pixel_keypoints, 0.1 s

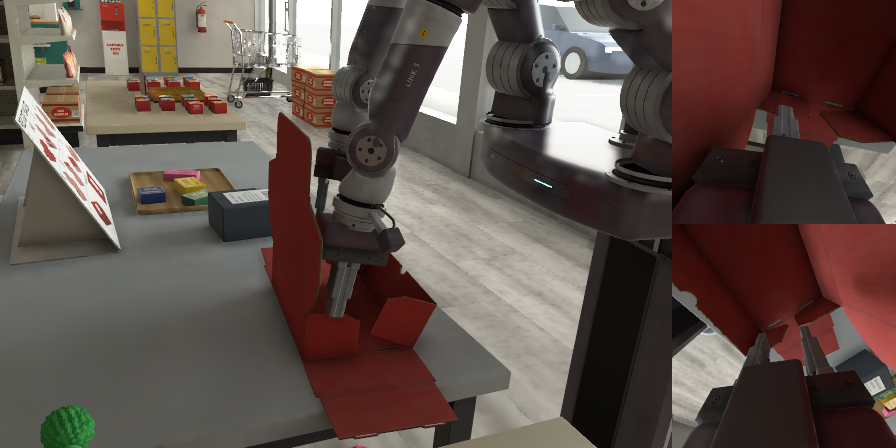R -1 -9 1033, -16 94 32, -99 -16 -1, 46. L -1 111 822, -22 93 29, 94 12 32, 0. Base. Camera 472, 4 -94 -34

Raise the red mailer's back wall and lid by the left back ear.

R510386514515490518479483506 L518500501507623502490621501
